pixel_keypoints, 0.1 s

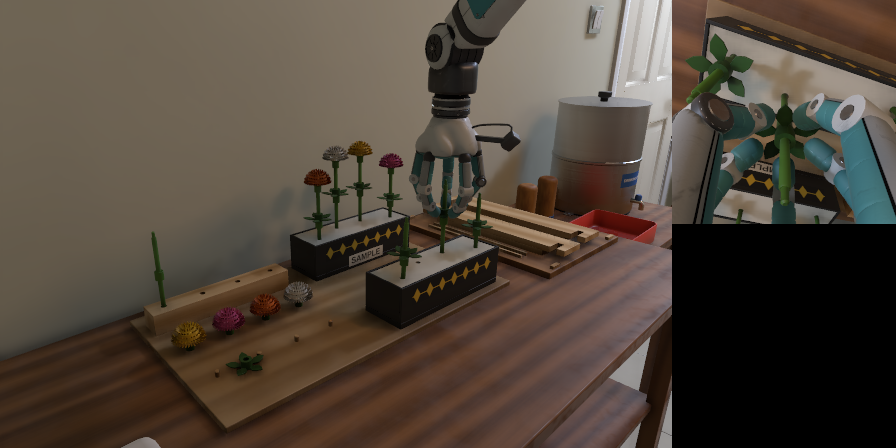R 183 -32 880, 2 94 35, -100 4 -6, 33, tips 0 -25 147, 23 -8 147, 14 20 147, -15 20 147, -23 -8 146. Base. Camera 441, -2 -94 -34

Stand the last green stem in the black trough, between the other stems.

R611362499624468499591469499t500500500i501500500m500500500r500500500l499500500 B500500500
